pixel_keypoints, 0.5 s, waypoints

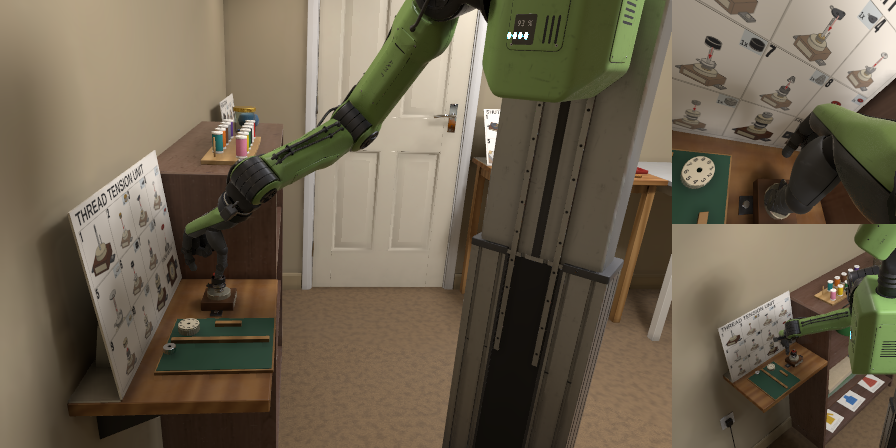R -258 88 963, -6 93 37, -92 -19 34, 28, tips 15 17 124, 15 77 125, 6 43 74, -10 40 66. Base. Camera 516, 4 -94 -34

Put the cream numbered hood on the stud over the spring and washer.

R347538441362627451339625432t500500500i500500500m499500500r500500499 B500500500
